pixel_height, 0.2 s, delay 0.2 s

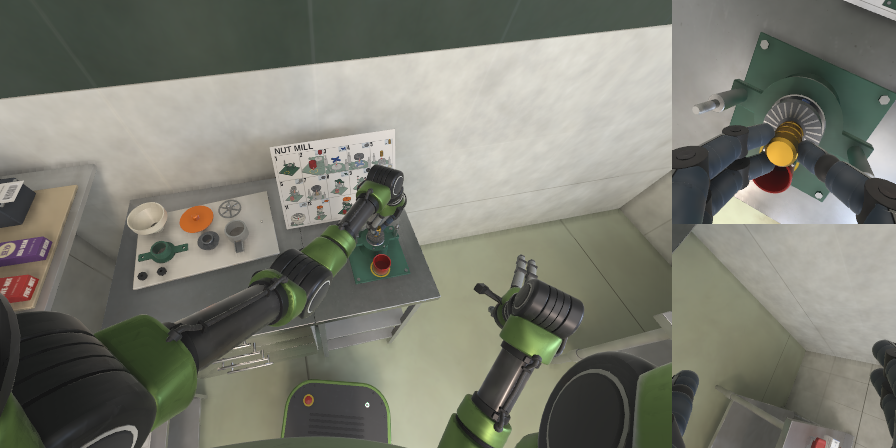R 413 672 256, 42 62 66, 34 -78 52, 126, tips 0 -75 146, 12 74 147, -12 74 147. L 134 793 500, -21 97 -12, 84 24 48, 14, tips 0 17 145, 12 -16 146, -12 -13 145. Base. Camera 918, 0 84 55, 100 0 0

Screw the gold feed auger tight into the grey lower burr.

R508286246t500500500i500500500m500500500 L377228124499621501486t500488495i500512496m500507498 B500500500
